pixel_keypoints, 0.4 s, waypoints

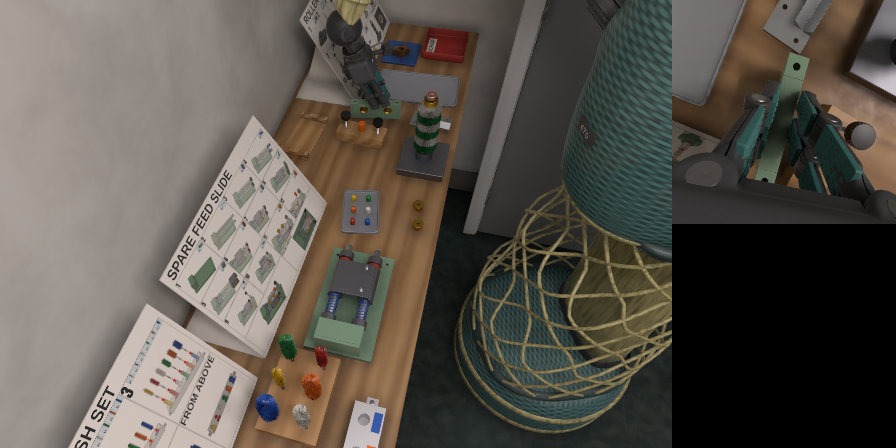R 116 -339 1379, 42 56 72, -11 81 -57, 20. Base. Camera 1021, -5 -58 -82

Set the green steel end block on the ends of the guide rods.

R525258496542305493541313501 B500500500
